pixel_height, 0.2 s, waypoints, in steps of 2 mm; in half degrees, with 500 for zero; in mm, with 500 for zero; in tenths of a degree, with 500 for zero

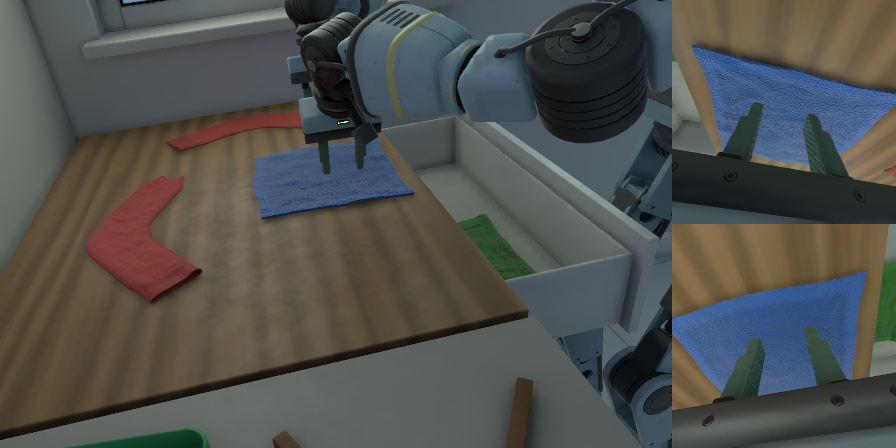R -55 352 991, 4 98 -21, 99 0 16, 42. L -27 351 781, -5 92 38, -99 0 -15, 42. Base. Camera 1225, -5 51 86, 99 10 0

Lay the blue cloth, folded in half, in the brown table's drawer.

R313117437501501501500 L327161438503500501500 B500500500
